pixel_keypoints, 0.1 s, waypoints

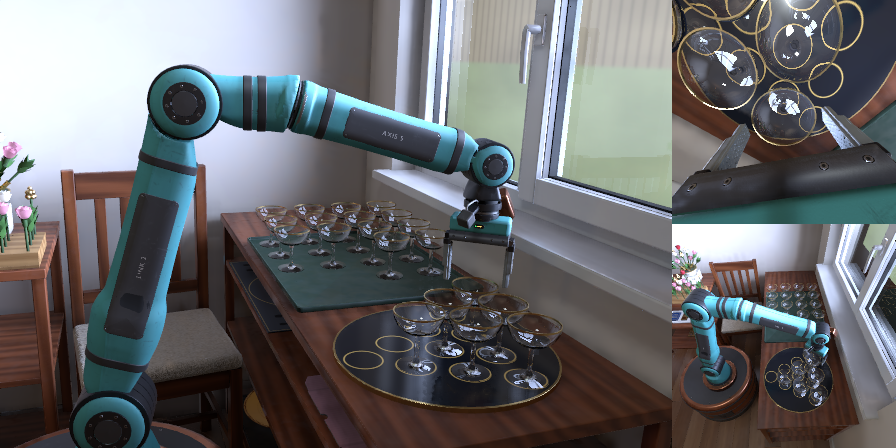R 272 102 1254, -3 97 25, -94 -11 31, 101. Base. Camera 1295, 3 -97 -25

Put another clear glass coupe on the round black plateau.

R643467498670563498607550498 B500500500
